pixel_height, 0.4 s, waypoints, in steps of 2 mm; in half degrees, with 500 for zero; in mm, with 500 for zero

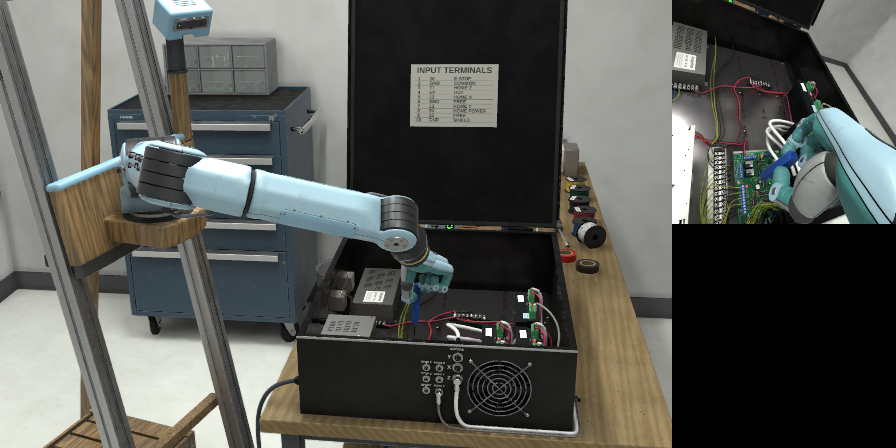R 133 692 1499, -10 99 14, 68 -3 73, 3, tips 18 33 106, 18 58 108, 6 45 64, -10 43 58, -22 41 53. Camera 1633, -1 34 94, 100 3 0

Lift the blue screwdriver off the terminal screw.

R417292477500500500497t500503499i501495497m500500500r500500500l500500500
